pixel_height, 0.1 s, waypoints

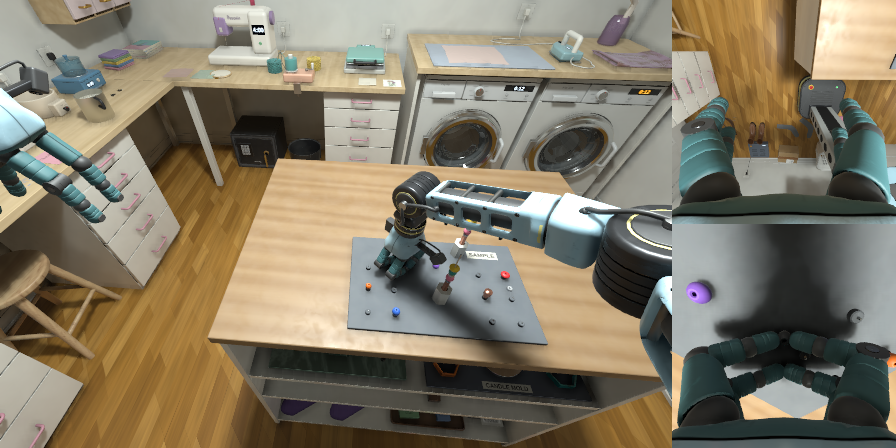R 146 562 402, 0 100 0, -76 0 -64, 8, tips 19 -11 109, 19 12 108, -19 6 108, -19 -7 108. L -350 240 273, 0 100 0, 100 0 -9, 112, tips 19 66 131, 19 -66 131, -19 -66 131, -19 66 131. Base. Camera 562, 0 72 69, 100 0 0

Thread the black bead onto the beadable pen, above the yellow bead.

R400258037500500500492t500501500i500496498m500498499r500502499 L051199323 B500500500
